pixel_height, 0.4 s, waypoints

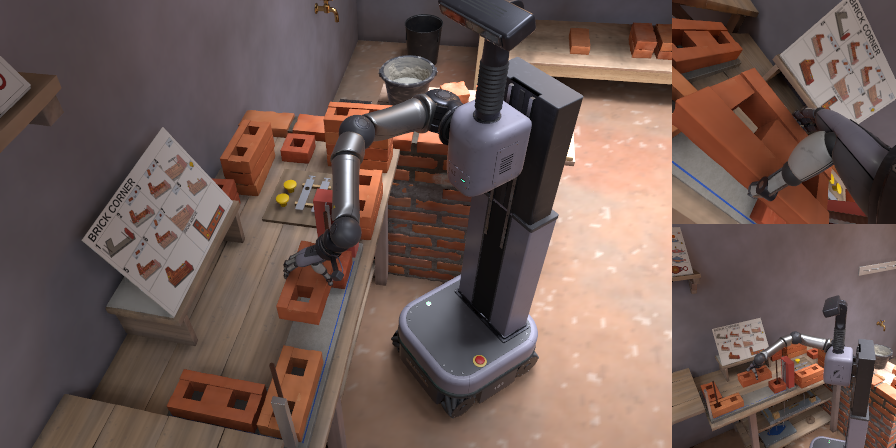R -141 1127 893, 0 100 0, -97 0 24, 81, tips 13 -12 102, 18 98 98, 3 98 100, -10 98 97. Base. Camera 1344, -5 72 69, 100 7 0

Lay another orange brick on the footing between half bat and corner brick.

R314304109500500500500t498529503i500487504m500489502r500494502
